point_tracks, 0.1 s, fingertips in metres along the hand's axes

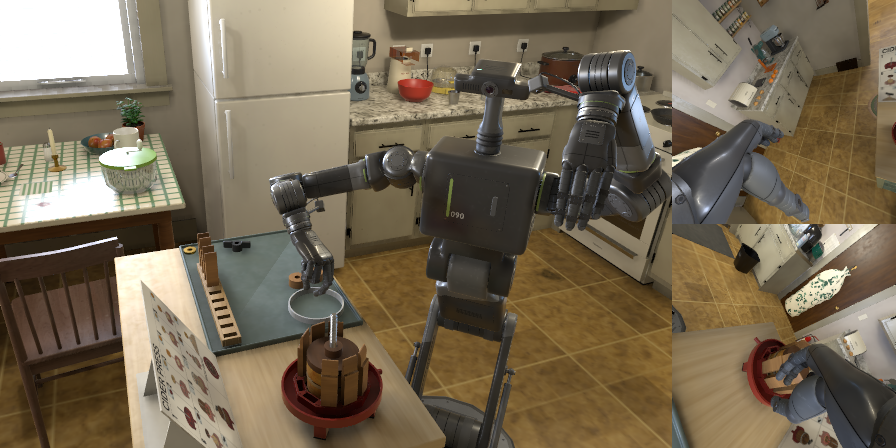R -54 150 1400, -17 95 26, 77 29 -56, 22, tips 15 28 125, 23 65 125, 6 65 125, -10 41 66, -21 39 59. L 377 -30 965, -3 89 46, 40 -42 82, 96, tips 15 12 123, 21 -106 124, 4 -106 125, -13 -107 122, -28 -104 102. Base. Camera 999, 3 -89 -46
0: (320.4, 238.6, 1.368)
1: (305.7, 283.2, 1.412)
2: (319.1, 289.5, 1.388)
3 thumb: (0.015, 0.028, 0.125)
4 index: (0.023, 0.065, 0.125)
5 middle: (0.006, 0.065, 0.125)
6 ring: (-0.010, 0.041, 0.066)
7 little: (-0.021, 0.039, 0.059)
10: (581.8, 134.3, 0.910)
11: (568.4, 191.2, 1.013)
12: (562.5, 218.9, 0.918)
13 thumb: (0.015, 0.012, 0.123)
14 index: (0.021, -0.106, 0.124)
15 middle: (0.004, -0.106, 0.125)
16 ring: (-0.013, -0.107, 0.122)
17 little: (-0.028, -0.104, 0.102)
base: (0.000, 0.000, 0.000)

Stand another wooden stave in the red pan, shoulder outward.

0: (303.5, 229.2, 1.408)
1: (289.4, 272.2, 1.454)
2: (301.3, 278.7, 1.428)
3 thumb: (0.015, 0.027, 0.125)
6 ring: (-0.010, 0.041, 0.065)
10: (581.5, 134.1, 0.910)
11: (568.1, 191.0, 1.013)
12: (562.2, 218.7, 0.918)
